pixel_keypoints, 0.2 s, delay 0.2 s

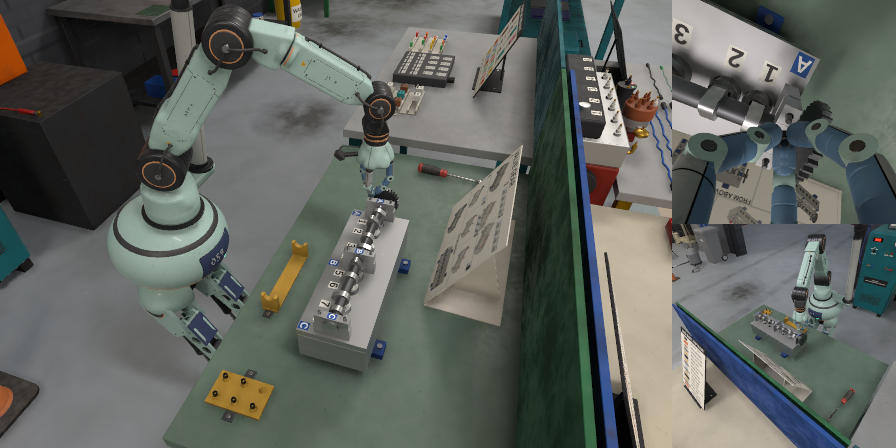R 99 -90 1212, 1 76 65, 41 -60 69, 4, tips 0 -10 146, 10 5 146, -8 5 146. Base. Camera 945, -2 -75 -66

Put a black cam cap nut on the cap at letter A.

R538393504535453507538447502t500512493i485491490m516491489
